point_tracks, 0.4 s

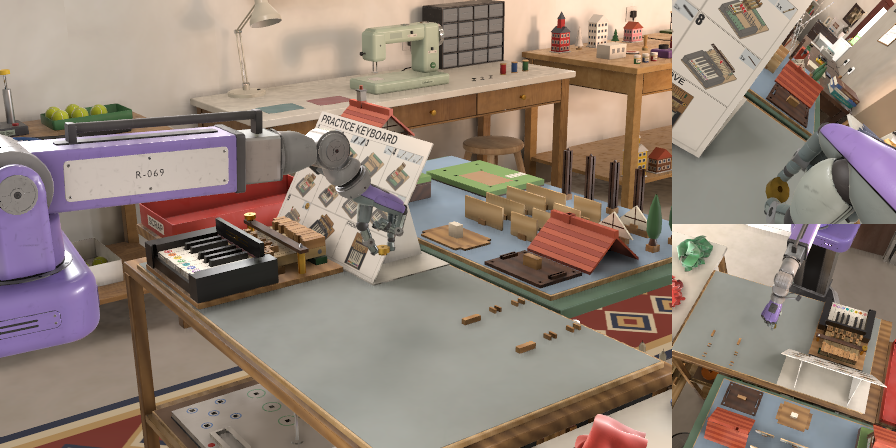R 86 40 1725, 4 95 31, 91 -16 38, 3, tips 15 31 122, 15 65 123, 7 32 71, -8 29 65, -17 31 57. Base. Camera 714, -4 -95 -31
0: (380.1, 181.8, 1.688)
1: (376.2, 246.1, 1.721)
2: (387.3, 244.0, 1.729)
3: (0.015, 0.031, 0.122)
4: (0.015, 0.065, 0.123)
5: (0.007, 0.032, 0.071)
6: (-0.008, 0.029, 0.065)
7: (-0.017, 0.031, 0.057)
base: (0.000, 0.000, 0.000)

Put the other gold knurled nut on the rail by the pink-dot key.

0: (332.4, 171.2, 1.771)
1: (329.8, 232.4, 1.805)
2: (339.8, 231.0, 1.810)
3: (0.016, 0.045, 0.116)
4: (0.017, 0.051, 0.120)
5: (0.007, 0.032, 0.070)
6: (-0.008, 0.029, 0.064)
